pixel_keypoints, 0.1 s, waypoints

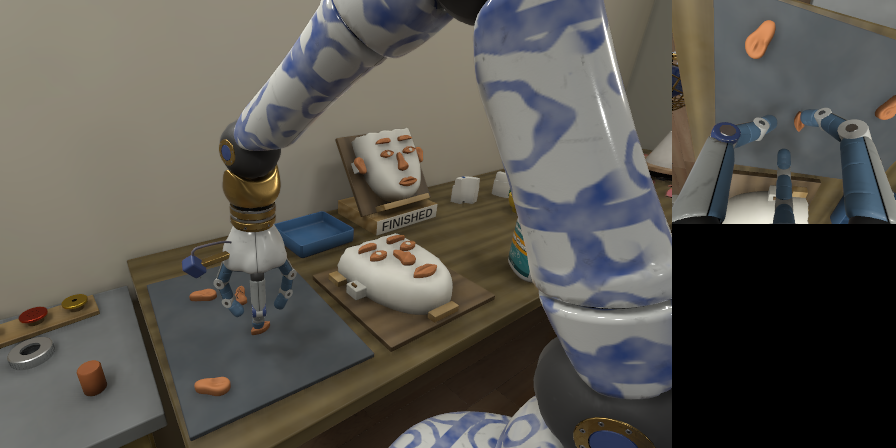R -120 133 583, -5 90 42, -26 -42 87, 44, tips 0 -18 147, 27 15 147, -36 21 147. Base. Camera 431, 1 -91 -42

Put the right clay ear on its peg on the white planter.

R394553443398683445399643445t500500500i501502501m500500500 B500500500
